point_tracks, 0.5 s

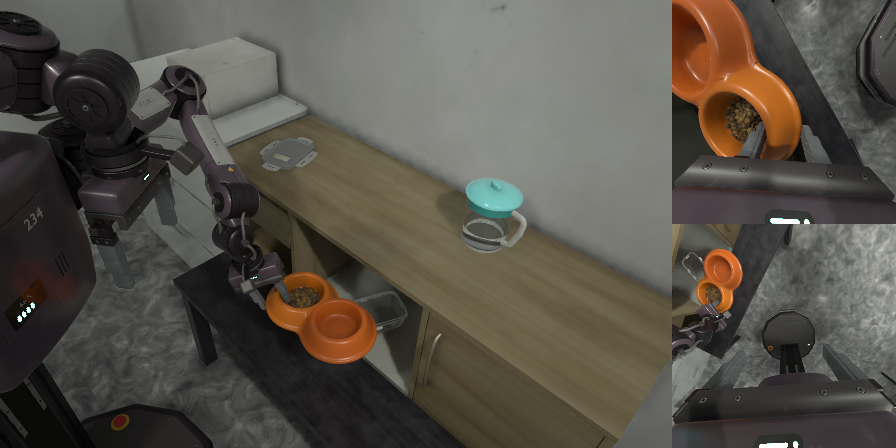R -241 28 620, -1 78 63, -17 62 -77, 110. L -142 175 1114, 32 71 62, -94 30 14, 48. Camera 1537, 1 -77 -63
0: (121.3, 164.6, 0.544)
1: (168.8, 213.8, 0.669)
2: (120.9, 280.7, 0.570)
10: (250.8, 264.5, 1.039)
11: (259.6, 303.0, 1.119)
12: (287.0, 294.8, 1.110)

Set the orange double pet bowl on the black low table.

0: (120.9, 165.4, 0.544)
1: (168.4, 214.3, 0.670)
2: (120.5, 281.4, 0.570)
10: (261.1, 303.6, 1.117)
11: (271.0, 336.5, 1.196)
12: (292.8, 330.4, 1.186)
